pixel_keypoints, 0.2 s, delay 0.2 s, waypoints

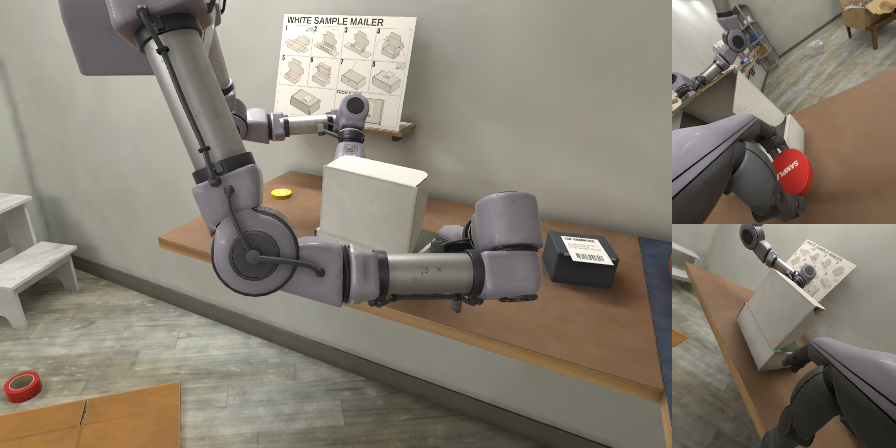R 187 93 777, -3 80 60, -8 -60 80, 96, tips 15 -12 123, 26 106 124, 5 106 125, -11 40 66, -27 38 60. L 12 -62 1141, -2 91 42, 12 -41 90, 55, tips 15 -11 124, 24 -81 125, 5 -80 125, -12 -42 56, -28 -40 51. Base. Camera 1350, 2 -91 -42

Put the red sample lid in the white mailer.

R624495500619618501600547500t500500500i500499500m500500500r500500500l500500500 L529389505528452499526466511t501480497i499512499m500510498r500501500l500500500 B500500500
